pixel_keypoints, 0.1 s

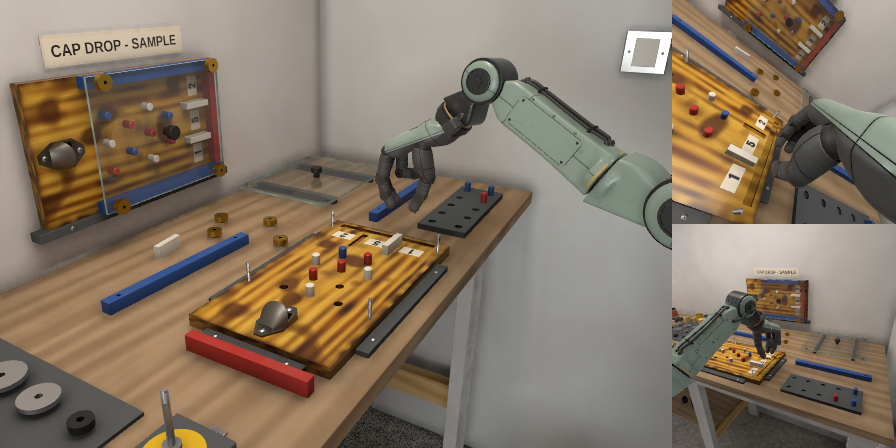R 124 -43 1034, -3 91 41, -81 -26 52, 24, tips 20 34 148, 31 77 150, 8 77 149, -14 48 79. Base. Camera 455, 0 -92 -39

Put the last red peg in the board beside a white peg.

R589362534592457534574450531t500500500i500500500m500501500r500500500 B500500500
